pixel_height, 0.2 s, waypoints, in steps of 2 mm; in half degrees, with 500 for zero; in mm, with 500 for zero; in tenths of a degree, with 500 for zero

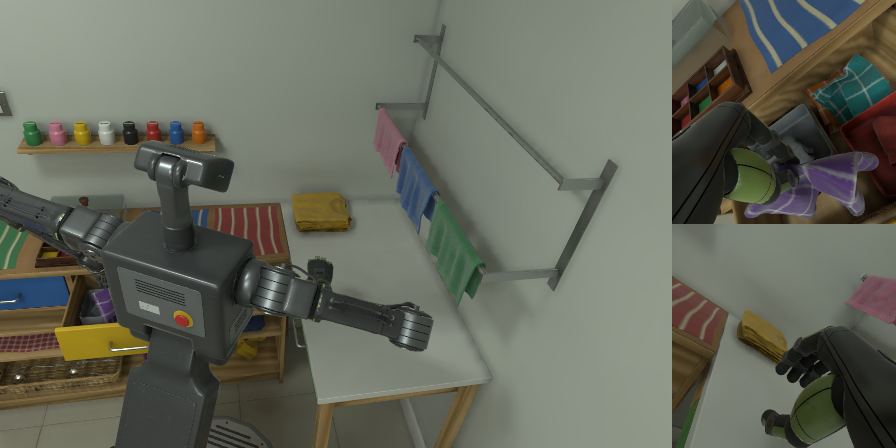R 30 1071 1127, -3 82 57, -4 -58 82, 39, tips 15 20 124, 21 74 125, 4 74 125, -13 75 121, -27 76 109. L -592 1177 1123, 3 99 -12, 19 -12 -97, 0, tips 14 -38 125, 21 -51 126, 5 -50 126, -13 -47 121, -27 -49 109. Base. Camera 1383, 6 60 79, 100 -10 0

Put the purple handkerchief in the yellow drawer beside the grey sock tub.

R312276156500500500501t500500500i500500500m500500500r500500500l500500500 L112290099496500499500t503477491i498515493m500507496r500500500l500500500
